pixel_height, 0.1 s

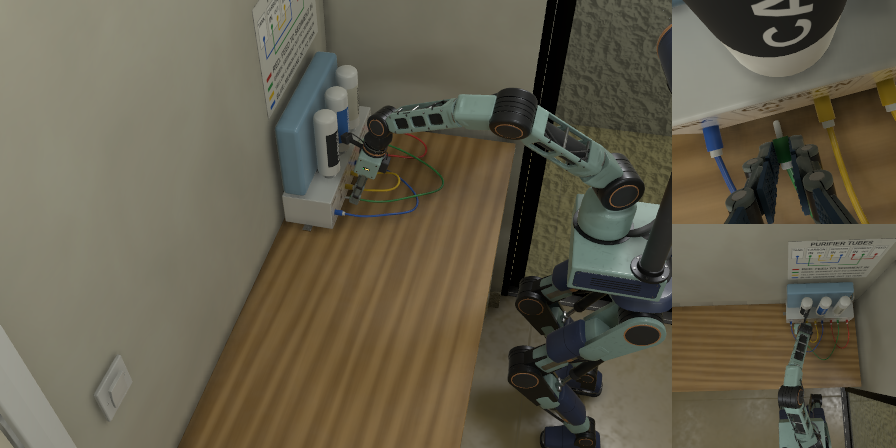R -24 1415 1515, -28 95 9, 28 0 96, 13. Base. Camera 1472, -4 71 70, 100 6 0

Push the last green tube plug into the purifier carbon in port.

R352193057501501500487 B500500500
